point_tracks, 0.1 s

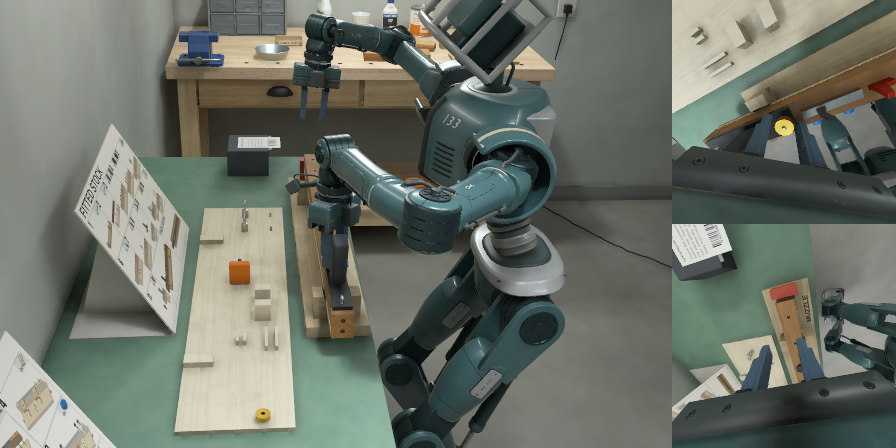R -57 -267 1901, -11 92 37, 99 7 12, 35. L -3 64 1483, -2 93 36, 55 -29 78, 34. Base. Camera 1733, 3 -88 -47
0: (316.5, 64.7, 1.856)
1: (300.4, 112.8, 1.898)
2: (322.8, 114.7, 1.905)
10: (334.3, 197.3, 1.440)
11: (341.1, 252.2, 1.504)
12: (325.3, 261.5, 1.462)
base: (0.000, 0.000, 0.000)

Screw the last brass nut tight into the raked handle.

10: (334.6, 190.0, 1.433)
11: (342.7, 244.6, 1.501)
12: (324.0, 255.5, 1.451)
